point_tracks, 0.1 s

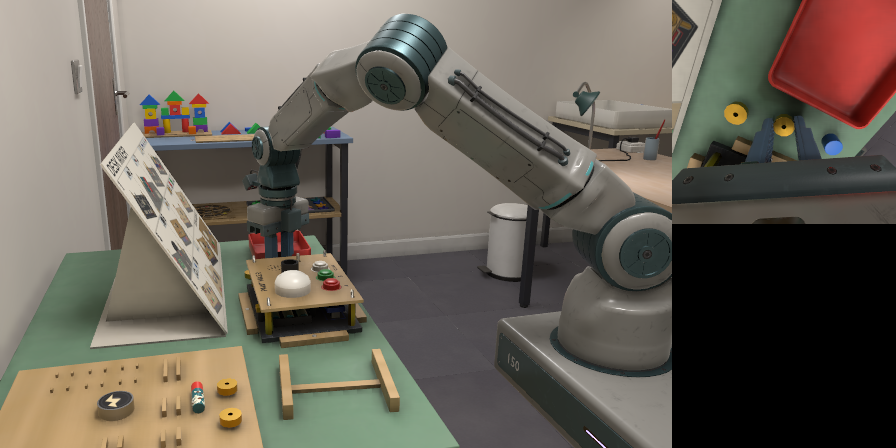R -105 76 1156, 0 96 29, 69 -21 69, 23. Base. Camera 423, 0 -96 -29
0: (277.2, 201.7, 1.120)
1: (269.9, 267.1, 1.140)
2: (287.4, 261.1, 1.171)
base: (0.000, 0.000, 0.000)

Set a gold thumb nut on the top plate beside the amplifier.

0: (277.2, 195.8, 1.117)
1: (276.4, 260.3, 1.143)
2: (280.5, 256.8, 1.162)
